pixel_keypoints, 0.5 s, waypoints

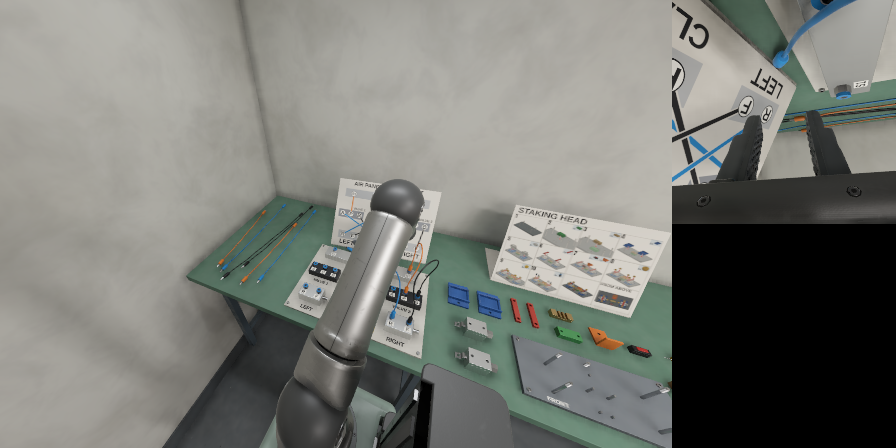R 94 65 937, -63 19 76, -60 50 -62, 34. Base. Head -67 39. Camera 730, 0 -78 -63

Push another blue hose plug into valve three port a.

R542520518524519515516530516 B500500500
